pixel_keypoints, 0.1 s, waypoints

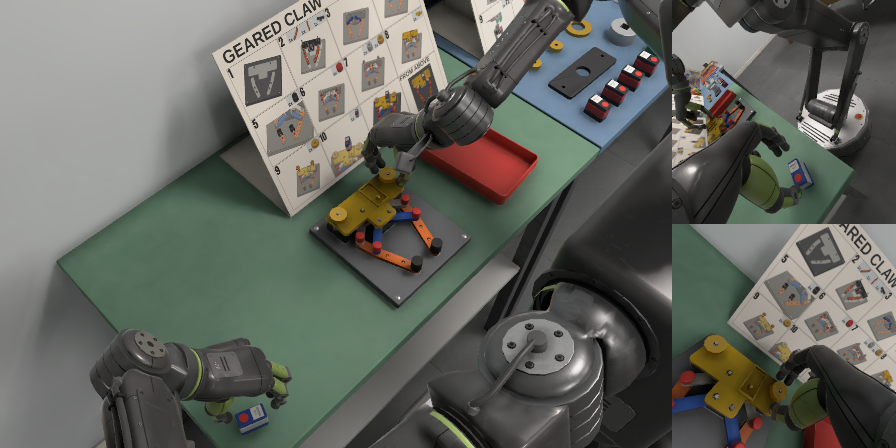R 87 -86 1094, 1 56 83, -74 -55 39, 31, tips 15 23 125, 24 70 125, 6 70 125, -10 41 61, -22 40 55. L -113 240 871, 1 58 81, -91 34 -23, 50, tips 15 -14 124, 24 -79 125, 6 -79 125, -10 -40 66, -21 -39 60. Base. Camera 915, 0 -57 -82

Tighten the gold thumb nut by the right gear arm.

R556346501565422509537420493t500500500i500500500m500500500r500500503l501499505 L402716501387787501441754502t500500500i500500500m500500500r500500500l500500500 B500500500
